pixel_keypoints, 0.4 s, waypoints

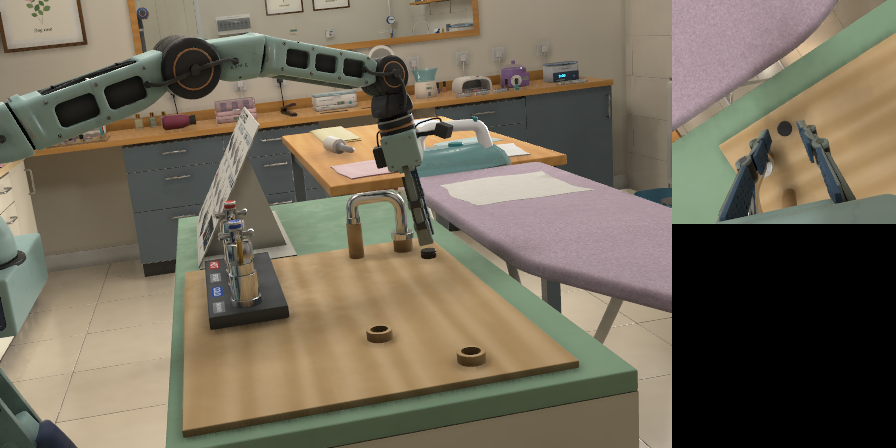R 159 8 1442, 28 94 21, -13 26 -96, 48. Base. Camera 436, -10 -96 -24

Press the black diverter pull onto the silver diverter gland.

R570414500588501500587516500 B500500500
